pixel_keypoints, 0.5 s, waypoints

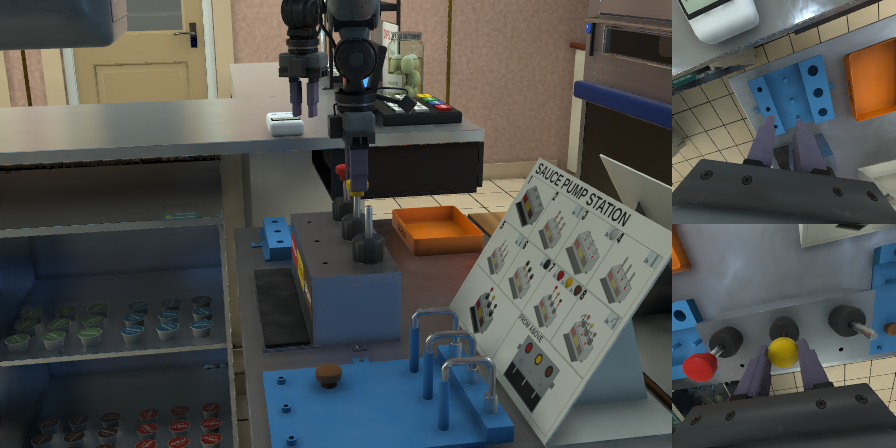R 35 -73 1345, 2 95 30, 15 30 -94, 36. L -67 -243 1687, 2 95 31, 93 9 -35, 26. Base. Camera 561, -2 -95 -31

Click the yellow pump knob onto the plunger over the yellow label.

R518330499516429496520439503 L465245500477331500458329500 B500500500
